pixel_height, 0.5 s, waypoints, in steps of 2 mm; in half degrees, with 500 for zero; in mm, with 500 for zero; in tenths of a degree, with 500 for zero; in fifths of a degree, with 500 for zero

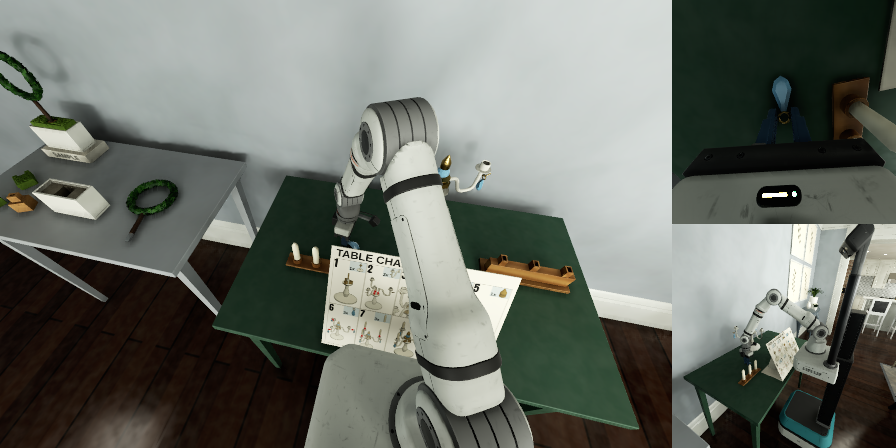R 34 775 549, -1 100 1, -34 1 -94, 20. Base. Head 13 52. Camera 1570, 0 78 62, 100 0 0

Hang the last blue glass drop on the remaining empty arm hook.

R355221455500541500499
